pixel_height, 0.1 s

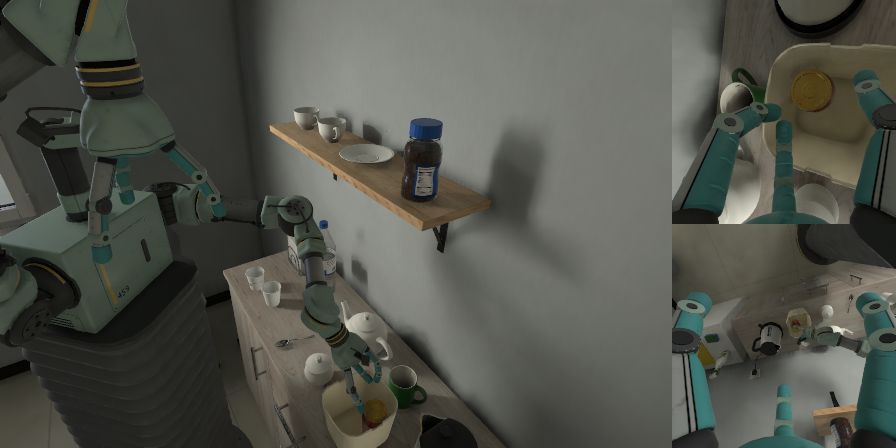R -234 233 420, 0 100 0, 25 0 97, 142, tips 0 -82 147, 71 41 147, -71 41 147. L 87 841 641, 54 83 -16, -39 7 -92, 53, tips 0 79 147, 10 -6 147, -10 -6 147. Camera 1008, 0 51 86, 100 0 0

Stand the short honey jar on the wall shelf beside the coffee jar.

R151215774 L373388134500492500499t500500500i500500500m500500500
